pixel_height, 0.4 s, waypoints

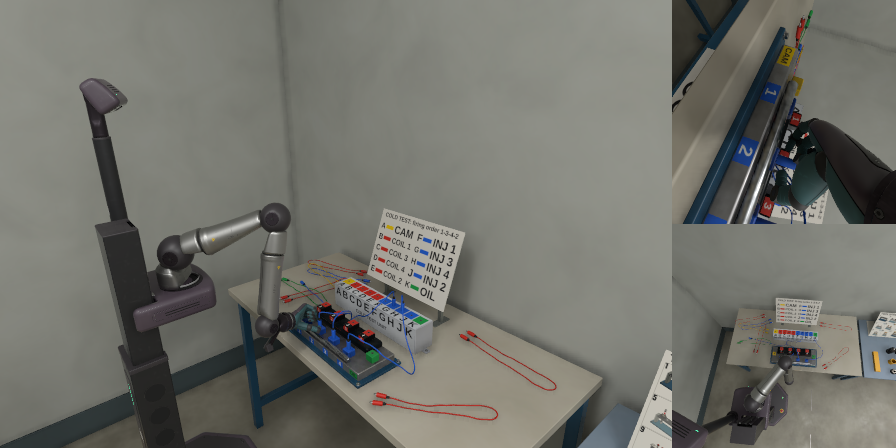R -88 828 1304, 91 40 12, -12 -4 99, 17, tips 16 24 106, 17 70 108, 7 44 70, -10 41 60, -22 40 54. Base. Camera 903, -1 32 95, 100 4 0

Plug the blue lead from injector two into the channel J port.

R312315113499499504498t501502499i500498500m500500503r500499506l501499505 B500500500
